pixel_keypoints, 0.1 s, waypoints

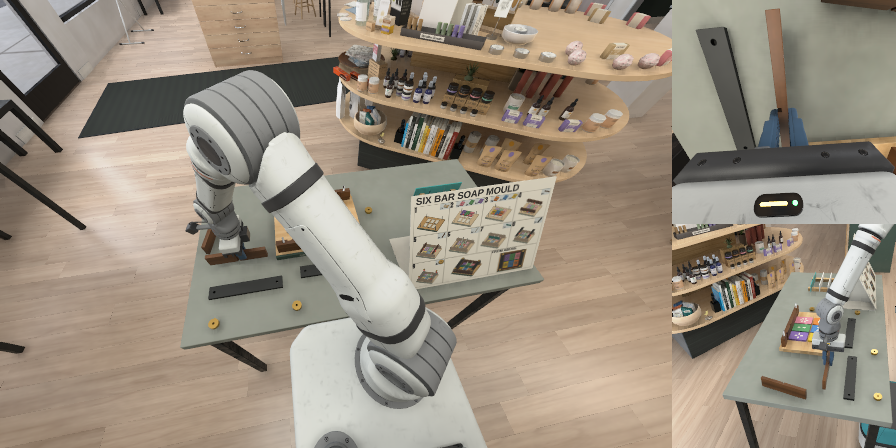R -289 90 777, 0 60 80, -18 -79 59, 11. Base. Camera 1563, 0 -60 -80

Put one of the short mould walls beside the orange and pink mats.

R404480424416523437417515430
